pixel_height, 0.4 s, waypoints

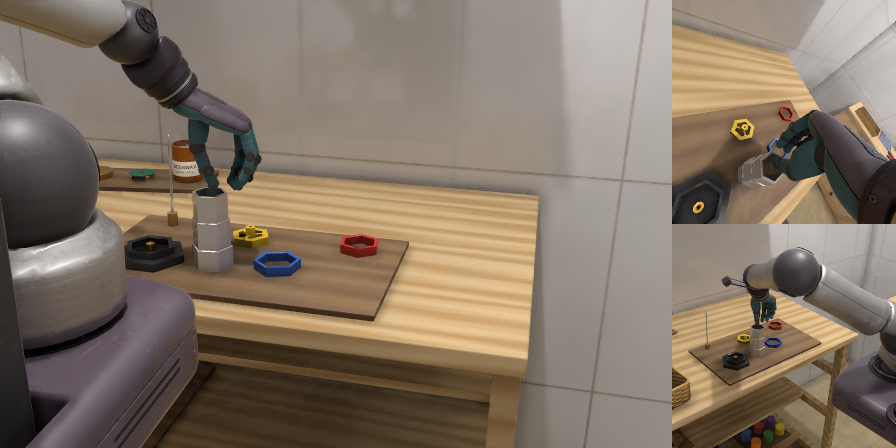R -153 333 1055, 1 100 1, 92 -1 39, 12, tips 15 33 125, 21 60 125, 4 60 126, -13 60 121, -28 63 110. Camera 469, 0 35 94, 100 -1 0

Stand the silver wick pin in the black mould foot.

R222164155499500501499t500500500i500501500m500500500r500500500l500500500
